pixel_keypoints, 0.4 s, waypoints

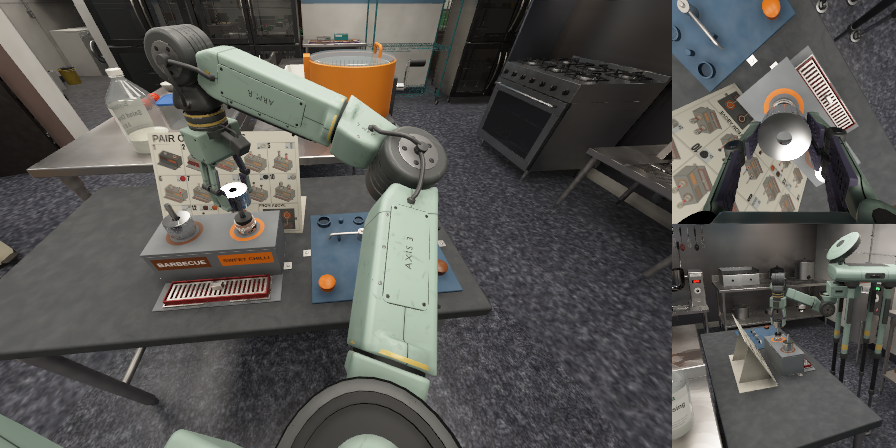R -221 -67 512, 0 72 69, -54 58 -61, 56. Base. Camera 1335, 0 -72 -69

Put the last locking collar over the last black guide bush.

R388407573415465555392489569
